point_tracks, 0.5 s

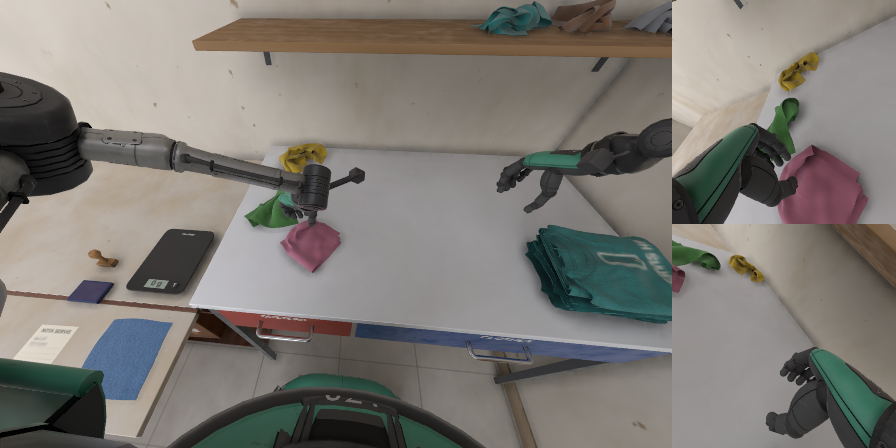R 407 -61 505, 1 64 77, -34 -72 61, 55, tips 15 12 124, 21 81 125, 4 82 125, -13 82 121, -27 84 109. L -77 -18 595, -1 62 79, 49 69 -53, 23, tips 15 -27 124, 21 -65 125, 4 -65 125, -13 -65 122, -27 -67 109. Base. Head 6 46. Camera 1353, -1 -65 -76
0: (555.0, 148.0, 0.413)
1: (529.6, 207.0, 0.483)
2: (502.3, 185.5, 0.528)
3: (0.015, 0.012, 0.124)
4: (0.021, 0.081, 0.125)
5: (0.004, 0.082, 0.125)
6: (-0.013, 0.082, 0.121)
7: (-0.027, 0.084, 0.109)
10: (301.3, 181.8, 0.501)
11: (309.6, 221.9, 0.583)
12: (302.7, 211.0, 0.606)
13: (0.015, -0.027, 0.124)
14: (0.021, -0.065, 0.125)
15: (0.004, -0.065, 0.125)
16: (-0.013, -0.065, 0.122)
17: (-0.027, -0.067, 0.109)
base: (0.000, 0.000, 0.000)
head: (0.101, 0.799)

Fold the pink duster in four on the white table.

0: (555.1, 147.7, 0.413)
1: (529.7, 206.8, 0.482)
2: (502.3, 185.3, 0.528)
6: (-0.013, 0.083, 0.121)
10: (310.5, 195.4, 0.526)
11: (316.7, 229.8, 0.613)
12: (310.2, 222.8, 0.628)
13: (0.016, -0.035, 0.123)
14: (0.021, -0.060, 0.125)
15: (0.004, -0.059, 0.125)
16: (-0.013, -0.062, 0.122)
17: (-0.027, -0.064, 0.109)
